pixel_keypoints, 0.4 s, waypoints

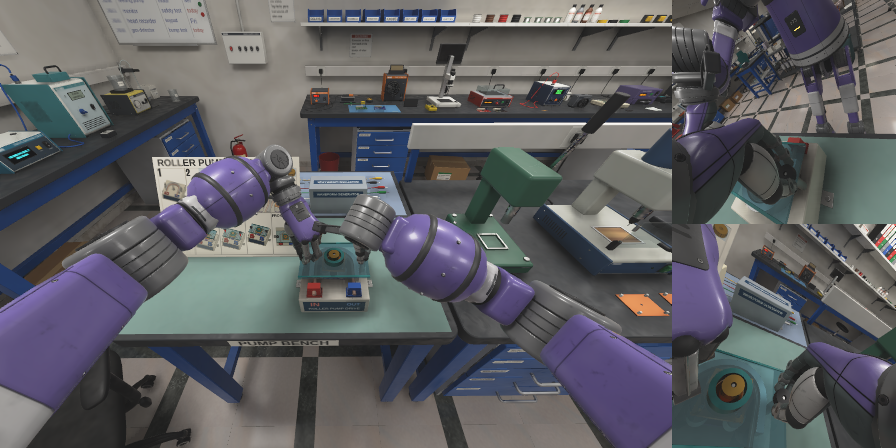R 66 75 552, -1 75 66, 33 -63 71, 16, tips 15 31 124, 24 60 125, 6 64 125, -10 43 56. L -78 75 550, 0 75 66, -68 -49 55, 15, tips 16 -30 124, 24 -61 125, 5 -60 124, -10 -43 55. Base. Head 0 41. Camera 546, 0 -75 -66

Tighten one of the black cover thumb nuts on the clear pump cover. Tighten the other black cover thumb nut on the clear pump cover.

R532487499524554493529535501t500498500i500502500m500501500r500500500 L463489497463537502473553493t500501500i500499500m500499500r500500500 B500500500
